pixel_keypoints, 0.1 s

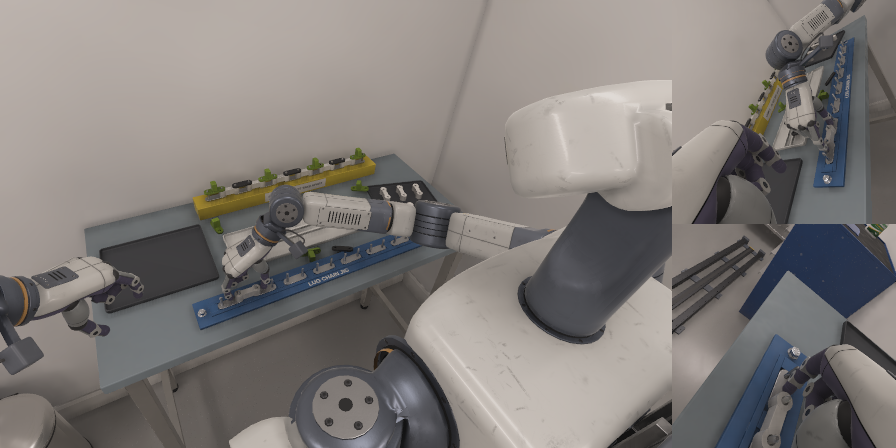R -199 147 833, -8 75 66, -87 27 -41, 42, tips 15 7 124, 14 83 125, 7 45 63, -10 43 56, -22 42 51. L -334 133 578, 5 57 82, -51 72 -47, 34, tips 15 -13 124, 15 -80 125, 7 -43 74, -10 -40 66, -22 -39 60. Base. Camera 712, 8 -74 -67

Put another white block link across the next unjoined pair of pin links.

R405540500424589502395605498t500499500i501504500m500499509r500499505l500499504 L236573500270651498299604502t499501500i500500500m500500500r500500500l500500500 B500500500
